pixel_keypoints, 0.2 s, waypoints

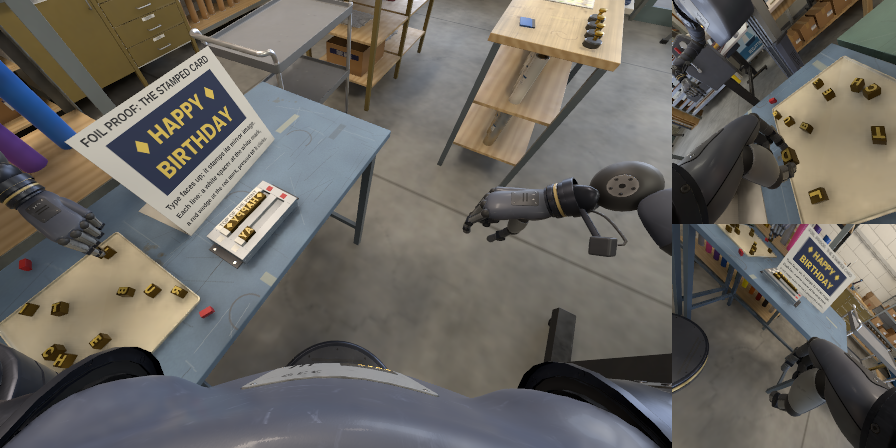R 312 20 550, -5 51 86, -93 -34 15, 21, tips 15 22 125, 15 72 126, 7 43 74, -10 40 66, -21 39 59. L -533 55 561, 4 55 83, -86 -41 31, 10, tips 15 -29 124, 15 -64 125, 7 -44 63, -10 -41 57, -22 -41 51. Base. Camera 600, 0 -52 -85

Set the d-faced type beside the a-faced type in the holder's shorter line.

R679464500654518499632506501t500500500i500500500m500500500r500500500l500500500 L221485507271527504277532512t502481494i503517494m500500500r499500500l500500500
